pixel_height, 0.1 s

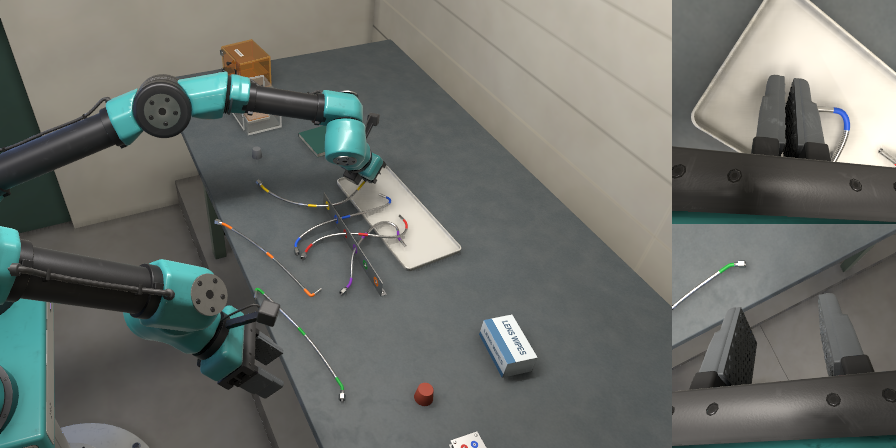R -68 764 499, 70 71 -2, 7 -11 -99, 50. L 115 900 1135, 35 79 49, 81 1 -59, 5. Camera 953, 3 69 73, 100 -4 0

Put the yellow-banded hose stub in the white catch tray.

R268369189 L375171045504486496496
